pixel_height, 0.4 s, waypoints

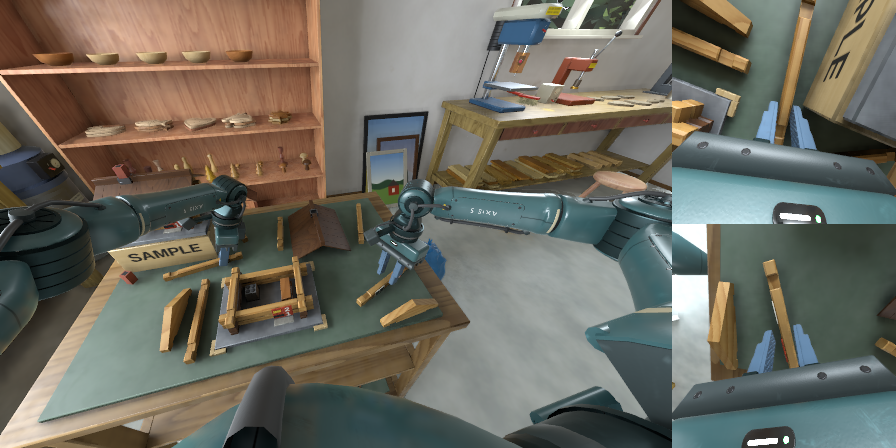R 126 444 339, -14 98 -11, -63 0 78, 27. L -310 469 412, -31 94 -15, -42 0 91, 19. Base. Camera 499, 0 64 77, 100 0 0

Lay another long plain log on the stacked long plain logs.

L223257031500500500491 B500500500
